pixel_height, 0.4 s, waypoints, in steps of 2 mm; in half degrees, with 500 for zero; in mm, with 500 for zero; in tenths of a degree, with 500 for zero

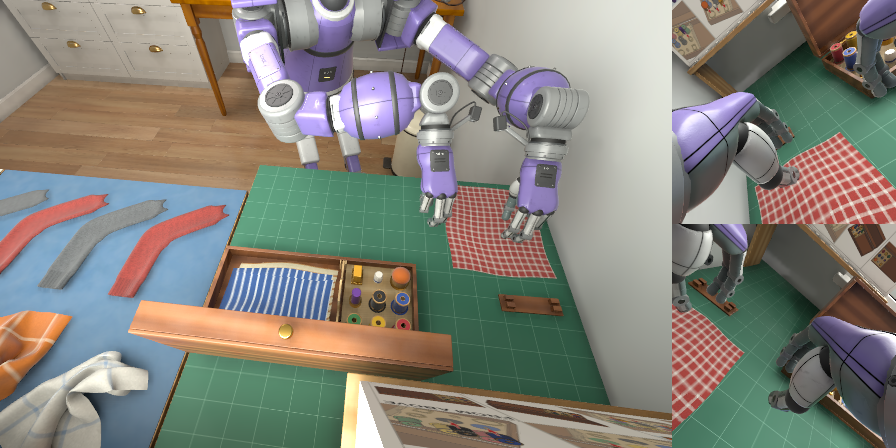R 200 509 405, 0 100 -5, 3 -5 -100, 34, tips 15 22 124, 23 72 126, 6 72 125, -10 40 66. L 346 509 367, -1 100 -5, 16 5 99, 34, tips 15 -22 124, 24 -71 125, 6 -71 125, -10 -40 66. Base. Camera 1379, 0 81 59, 100 0 0

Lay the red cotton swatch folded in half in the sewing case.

R431209435500500500499t500500500i500500500m500499500r500500500 L507224435500500500500t500500500i500500500m500500500r500500500 B500500578
